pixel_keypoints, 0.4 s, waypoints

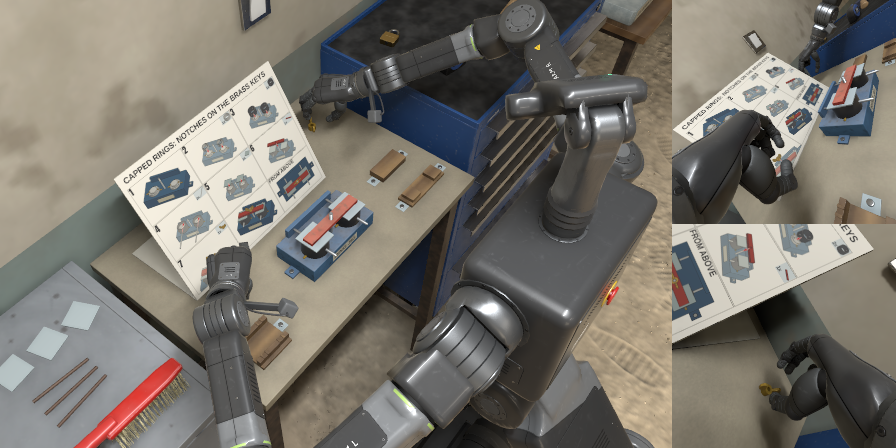R -39 -257 1590, -29 39 88, -95 -21 -22, 35, tips 15 22 124, 24 72 125, 6 71 125, -10 40 66, -21 39 60. L -169 96 1245, -2 25 97, 5 97 -24, 9, tips 17 -30 106, 18 -64 108, 6 -44 74, -10 -40 66, -21 -39 59. Base. Camera 1157, 0 -62 -78

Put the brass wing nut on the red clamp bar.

R495291505492339505468329504t500500500i500500500m500500500r500500501l501500500 L401557500409585500408566499t500500500i500500500m500500500r500500500l500501501 B500500500
